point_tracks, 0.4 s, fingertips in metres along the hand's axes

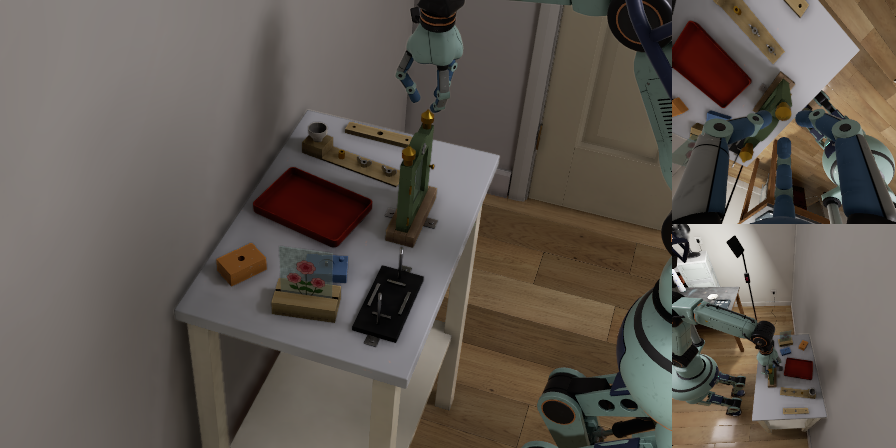R 166 -224 1828, -2 74 67, 98 16 -15, 32, tips 0 -25 147, 21 12 146, -21 12 146. Base. Camera 1315, 1 -74 -68
0: (434.7, 37.5, 1.748)
1: (414.4, 93.9, 1.832)
2: (443.8, 98.1, 1.825)
3 thumb: (0.000, -0.025, 0.147)
4 index: (0.021, 0.012, 0.146)
5 middle: (-0.021, 0.012, 0.146)
base: (0.000, 0.000, 0.000)

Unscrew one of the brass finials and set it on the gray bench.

0: (434.5, 40.3, 1.751)
1: (415.1, 94.5, 1.840)
2: (442.7, 102.6, 1.823)
3 thumb: (0.000, -0.024, 0.147)
4 index: (0.021, 0.012, 0.147)
5 middle: (-0.021, 0.012, 0.147)
